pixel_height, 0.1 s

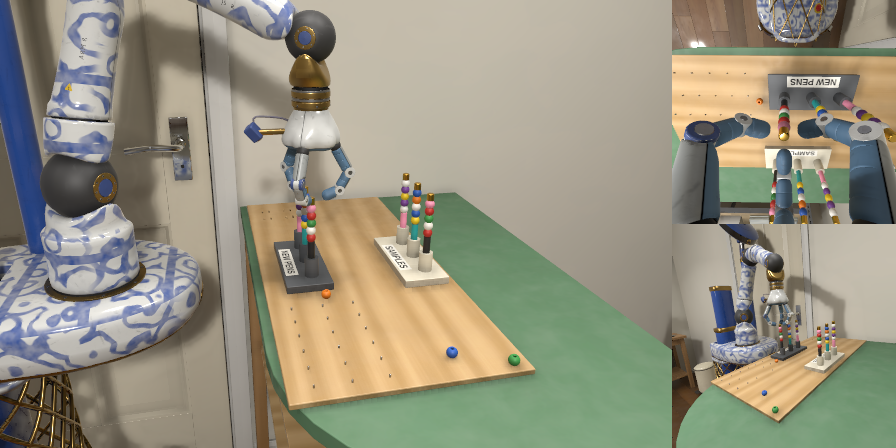R -37 286 818, 0 100 -1, 29 1 96, 34, tips 0 -25 133, 21 13 133, -21 13 133. Base. Camera 446, 0 37 93, 100 -1 0

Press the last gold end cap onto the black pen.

R310180189500500500499t500501500i499500500m501500500 B500500500
